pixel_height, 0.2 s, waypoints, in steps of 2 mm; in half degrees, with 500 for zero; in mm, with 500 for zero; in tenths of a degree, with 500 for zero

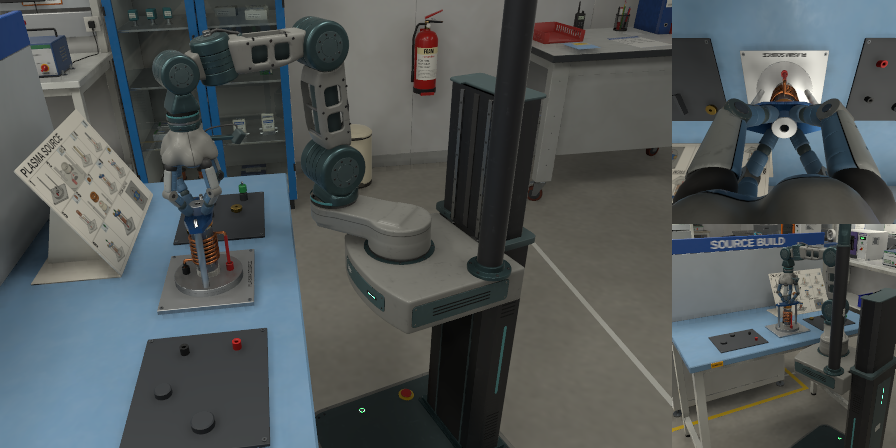R -291 485 1002, 0 100 0, -62 0 -79, 28, tips 0 -23 157, 23 0 157, 0 24 157, -24 0 157. Base. Camera 1552, -1 47 88, 100 3 0

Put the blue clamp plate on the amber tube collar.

R197204531500500500483t500504498i494500497m500493497r506500498 B500500500
